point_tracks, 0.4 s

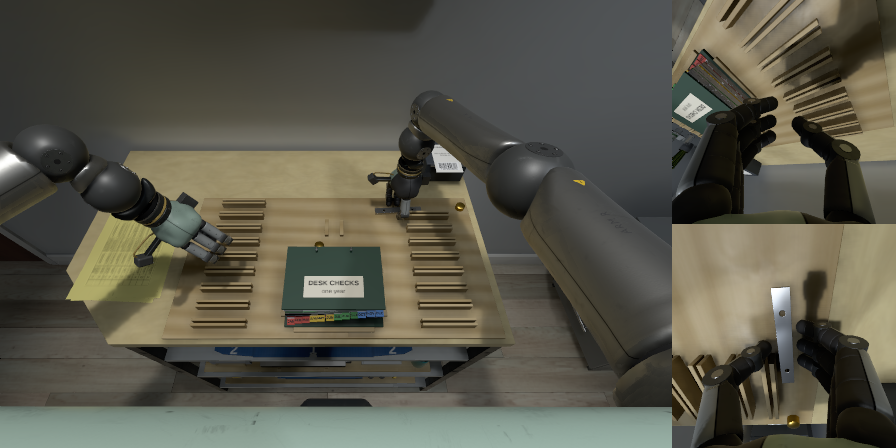R 174 -44 880, 0 57 82, -5 -82 57, 29, tips 0 -24 145, 23 23 147, 0 23 146, -23 23 146. L -258 42 672, 34 42 84, -75 -42 51, 17, tips 0 18 145, 23 -16 146, 0 -16 147, -23 -16 146. Base. Head 0 55. Camera 723, 0 -57 -82
0: (405.7, 177.4, 0.781)
1: (399.0, 214.1, 0.866)
2: (396.2, 200.3, 0.894)
3: (0.000, -0.024, 0.145)
4: (0.023, 0.023, 0.147)
5: (0.000, 0.023, 0.146)
6: (-0.023, 0.023, 0.146)
10: (169.5, 218.5, 0.571)
11: (209.0, 238.7, 0.681)
12: (218.6, 246.6, 0.662)
13: (0.000, 0.018, 0.145)
14: (0.023, -0.016, 0.146)
15: (0.000, -0.016, 0.147)
16: (-0.023, -0.016, 0.146)
base: (0.000, 0.000, 0.000)
head: (0.001, 0.959)

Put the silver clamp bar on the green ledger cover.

0: (405.6, 177.9, 0.782)
1: (398.6, 212.7, 0.870)
2: (396.5, 202.4, 0.891)
3: (0.000, -0.018, 0.145)
4: (0.023, 0.015, 0.147)
5: (0.000, 0.015, 0.146)
6: (-0.023, 0.016, 0.146)
10: (169.7, 218.4, 0.571)
11: (209.1, 238.7, 0.681)
12: (218.7, 246.5, 0.662)
15: (0.000, -0.016, 0.146)
